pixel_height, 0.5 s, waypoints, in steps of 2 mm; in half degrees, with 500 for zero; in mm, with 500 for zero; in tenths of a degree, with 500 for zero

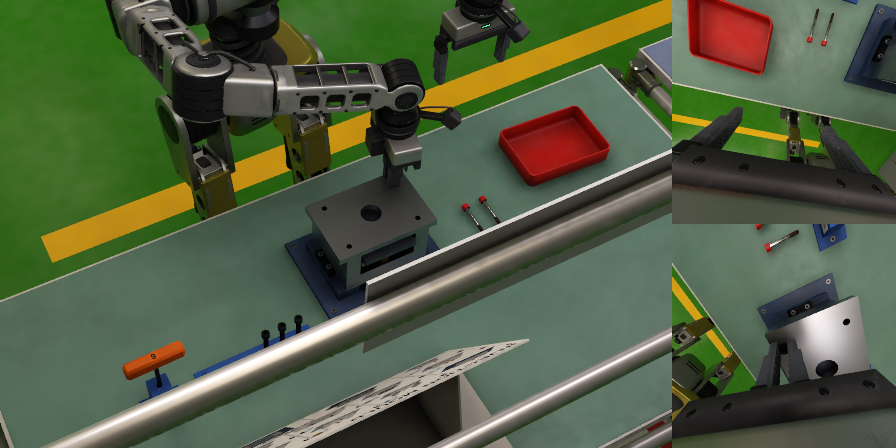R 116 1307 1089, 0 100 0, 29 0 -96, 12. L 250 1243 1282, 0 100 0, -89 0 -47, 110. Base. Camera 2374, 2 80 60, 100 -2 0

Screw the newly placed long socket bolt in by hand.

R391176534500631500488 L469064566500500500501
